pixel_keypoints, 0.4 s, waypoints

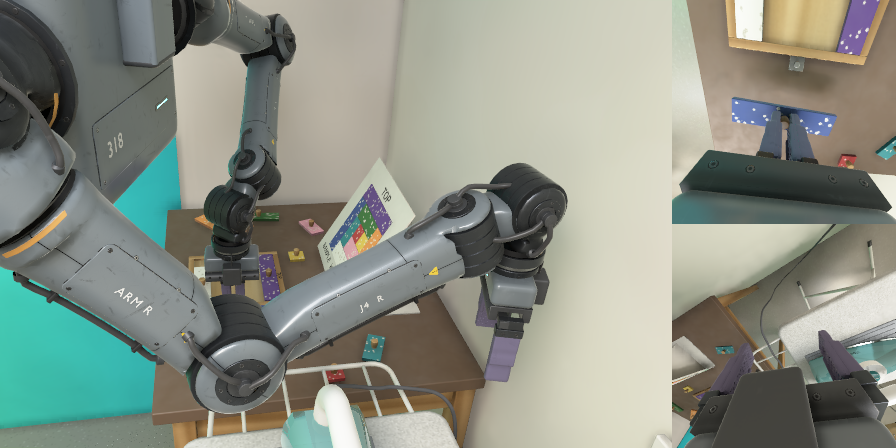R 202 155 780, -5 87 49, -10 49 -87, 94. L -193 154 1137, -5 87 49, 99 -3 14, 12. Base. Camera 782, 6 -87 -49

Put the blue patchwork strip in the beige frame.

R672561500649635500660722500 L389479613397554607387555608 B500500500
